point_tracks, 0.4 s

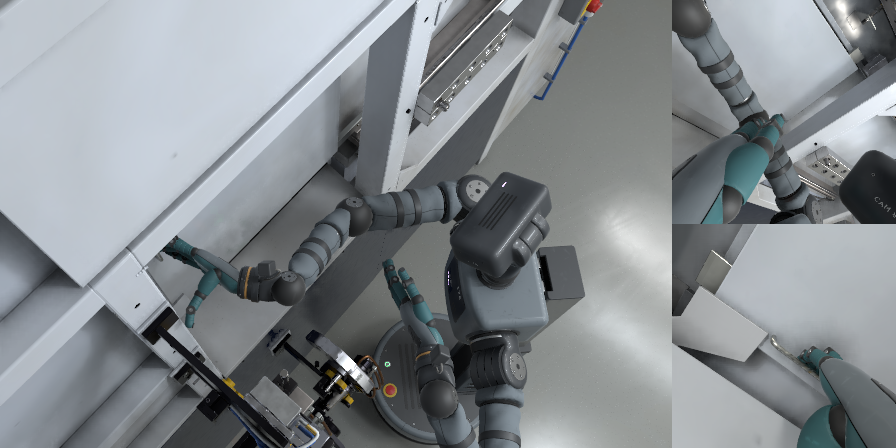R -306 111 1244, -87 44 -21, -48 -81 33, 96, tips 15 -36 106, 21 130 107, 4 129 109, -13 130 105, -30 124 85. L 191 103 1281, 56 -69 46, 83 42 -37, 30, tips 55 -104 74, 26 -143 97, 5 -153 102, -17 -145 98, -40 -123 85. Camera 2664, 2 -38 -93
0: (223.6, 255.3, 1.269)
1: (175.6, 313.7, 1.225)
2: (149.1, 258.5, 1.263)
3: (0.015, -0.036, 0.106)
4: (0.021, 0.130, 0.107)
5: (0.004, 0.129, 0.109)
6: (-0.013, 0.130, 0.105)
7: (-0.030, 0.124, 0.085)
10: (406.3, 329.6, 1.226)
11: (452.0, 285.6, 1.272)
12: (428.0, 273.3, 1.290)
13: (0.055, -0.104, 0.074)
14: (0.026, -0.143, 0.097)
15: (0.005, -0.153, 0.102)
16: (-0.017, -0.145, 0.098)
17: (-0.040, -0.123, 0.085)

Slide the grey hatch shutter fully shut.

0: (224.9, 254.9, 1.270)
1: (179.1, 314.8, 1.226)
2: (150.4, 260.6, 1.262)
4: (0.022, 0.120, 0.114)
5: (0.004, 0.128, 0.109)
6: (-0.012, 0.129, 0.106)
7: (-0.030, 0.125, 0.083)
10: (404.0, 332.1, 1.226)
11: (449.8, 287.8, 1.271)
12: (425.6, 275.4, 1.289)
13: (0.056, -0.103, 0.074)
15: (0.004, -0.153, 0.102)
16: (-0.018, -0.145, 0.098)
17: (-0.041, -0.123, 0.085)
